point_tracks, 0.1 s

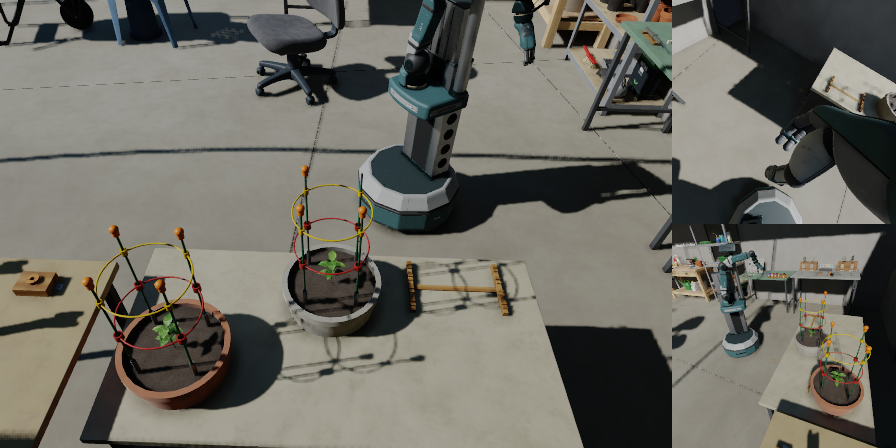R 713 -629 1788, 26 35 90, -1 93 -37, 35, tips 15 22 124, 24 71 125, 6 71 125. Base. Camera 1911, 2 -70 -71
0: (528.9, 32.1, 1.680)
1: (524.7, 49.2, 1.798)
2: (526.7, 60.9, 1.778)
3: (0.015, 0.022, 0.124)
4: (0.024, 0.071, 0.125)
5: (0.006, 0.071, 0.125)
base: (0.000, 0.000, 0.000)

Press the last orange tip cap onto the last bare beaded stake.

0: (527.0, 38.1, 1.695)
1: (523.0, 54.5, 1.813)
2: (525.0, 66.2, 1.793)
